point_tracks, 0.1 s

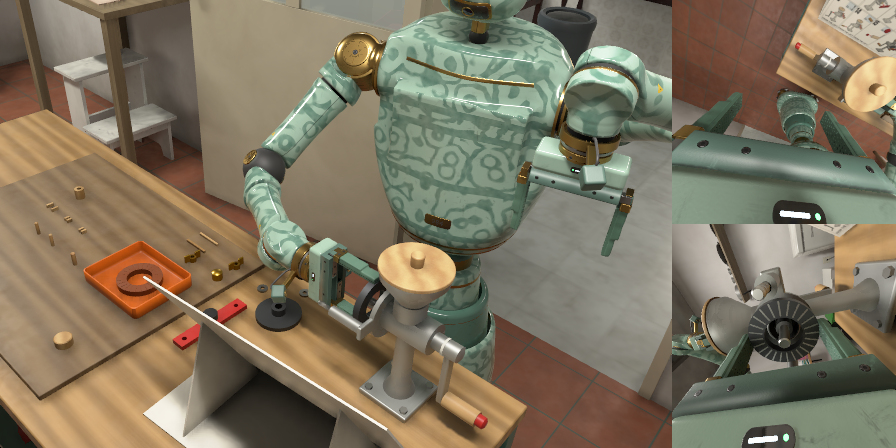R 56 125 1082, 74 41 -53, -4 82 57, 88. L 303 10 882, -4 82 57, -89 -29 35, 110. Base. Camera 879, 4 -82 -57
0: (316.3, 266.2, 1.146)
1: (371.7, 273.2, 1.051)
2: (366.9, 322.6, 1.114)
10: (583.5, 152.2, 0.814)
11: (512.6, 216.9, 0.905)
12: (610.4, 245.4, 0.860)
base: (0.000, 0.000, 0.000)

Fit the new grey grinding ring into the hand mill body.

0: (321.0, 268.4, 1.140)
1: (376.9, 278.0, 1.048)
2: (372.3, 323.0, 1.104)
10: (583.3, 151.7, 0.814)
11: (512.4, 216.4, 0.905)
12: (610.2, 244.9, 0.860)
